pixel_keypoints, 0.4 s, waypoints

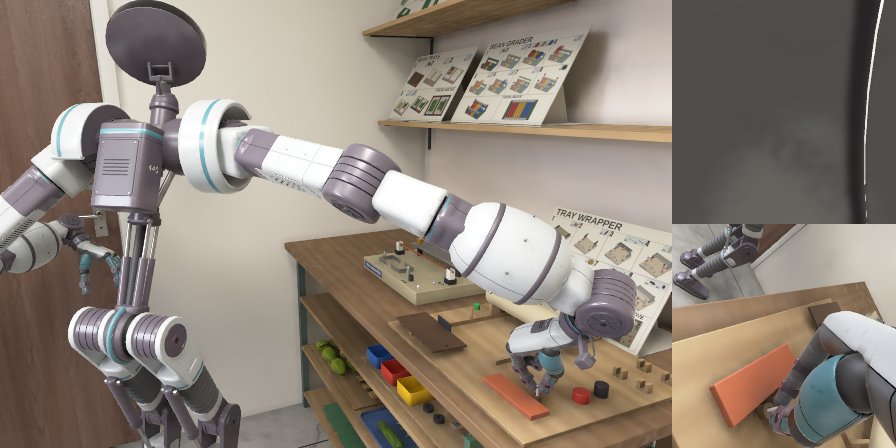R 391 308 931, 26 85 46, -72 -14 68, 0, tips 21 46 153, 25 68 155, 8 55 86. L -760 203 1564, 19 96 -20, -98 20 7, 93, tips 21 -1 153, 30 -115 154, 6 -115 154. Base. Camera 1397, -2 -97 -24

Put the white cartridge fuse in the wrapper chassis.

R696648496708721494695714498t501505499i501495498m500500500 L264538500250596500284586500t500500500i500500500m500500500 B500500500
